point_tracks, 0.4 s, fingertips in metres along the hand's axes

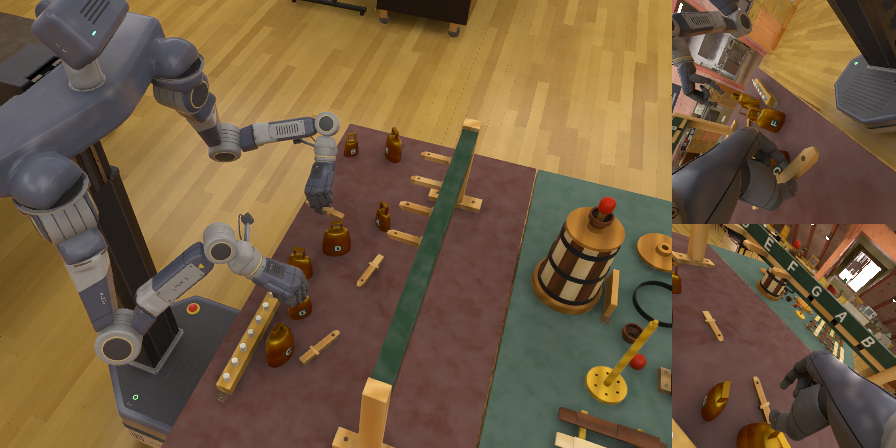R -102 167 1300, 10 67 74, 99 2 -14, 18, tips 15 24 125, 15 70 126, 6 44 74, -10 40 66, -21 39 60. L -36 -47 1623, 27 74 62, 49 -65 58, 6, tips 16 -31 124, 16 -60 126, 7 -44 67, -10 -41 60, -21 -40 54. Base. Camera 1256, 0 -66 -75
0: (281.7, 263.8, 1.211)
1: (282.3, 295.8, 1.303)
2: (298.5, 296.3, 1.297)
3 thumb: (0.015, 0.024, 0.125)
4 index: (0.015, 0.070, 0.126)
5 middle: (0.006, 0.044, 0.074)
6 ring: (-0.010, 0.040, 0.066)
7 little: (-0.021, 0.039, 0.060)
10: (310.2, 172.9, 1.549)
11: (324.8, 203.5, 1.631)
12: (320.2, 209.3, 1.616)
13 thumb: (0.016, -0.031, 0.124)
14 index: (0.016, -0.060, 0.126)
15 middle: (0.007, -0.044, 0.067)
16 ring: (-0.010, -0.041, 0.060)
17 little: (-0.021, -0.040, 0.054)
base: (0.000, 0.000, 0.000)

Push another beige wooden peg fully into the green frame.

0: (281.8, 263.8, 1.211)
1: (282.2, 295.7, 1.302)
2: (298.6, 296.3, 1.297)
5 middle: (0.006, 0.044, 0.075)
10: (319.1, 159.6, 1.456)
11: (333.5, 193.3, 1.536)
12: (330.0, 198.0, 1.525)
13 thumb: (0.015, -0.038, 0.123)
14 index: (0.016, -0.054, 0.124)
17 little: (-0.022, -0.041, 0.054)
